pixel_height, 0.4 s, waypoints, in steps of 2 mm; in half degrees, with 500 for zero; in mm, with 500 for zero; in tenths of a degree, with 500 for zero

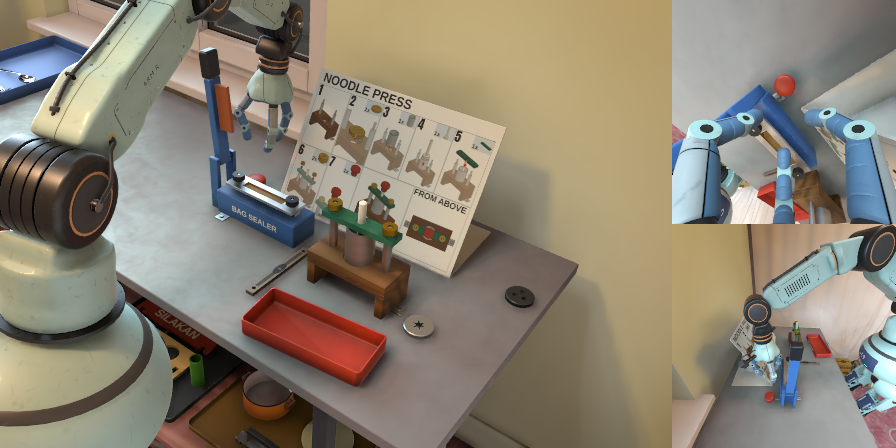R -119 703 1294, -12 99 -8, 96 10 -24, 55, tips 0 -36 147, 31 18 146, -31 18 146. Base. Camera 1586, 3 58 82, 100 -5 0

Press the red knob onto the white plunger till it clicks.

R255161407503474504500t500500500i500500500m500500500
